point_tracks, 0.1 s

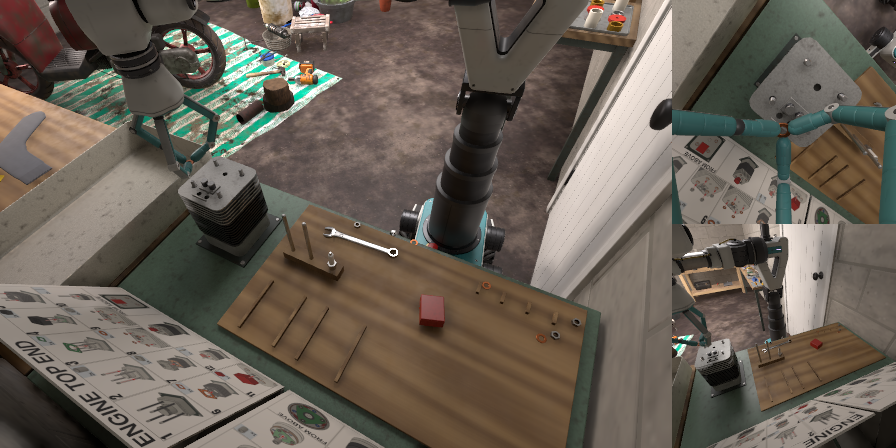R -262 -95 682, 7 62 78, 95 19 -24, 10, tips 0 -11 165, 10 6 167, -10 6 167. Base. Camera 662, -7 -62 -78
0: (165.3, 116.5, 0.588)
1: (186.3, 170.1, 0.685)
2: (200.3, 172.7, 0.678)
3: (0.000, -0.011, 0.165)
4: (0.010, 0.006, 0.167)
5: (-0.010, 0.006, 0.167)
base: (0.000, 0.000, 0.000)

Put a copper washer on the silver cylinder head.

0: (160.0, 120.9, 0.605)
1: (183.3, 172.9, 0.701)
2: (192.4, 174.6, 0.697)
3: (0.000, -0.006, 0.162)
4: (0.004, 0.002, 0.164)
5: (-0.004, 0.003, 0.164)
